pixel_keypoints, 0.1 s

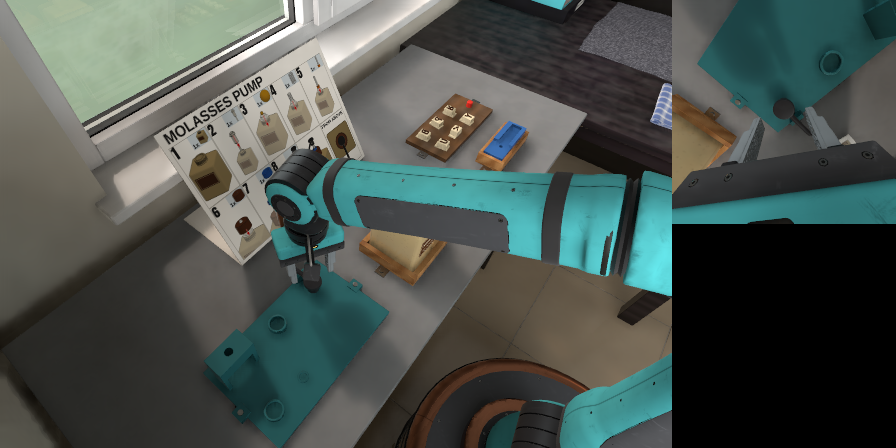R -45 84 748, 0 61 79, -94 28 -21, 58. Camera 725, 0 -61 -79

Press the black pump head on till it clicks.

R471514509495561508454580508
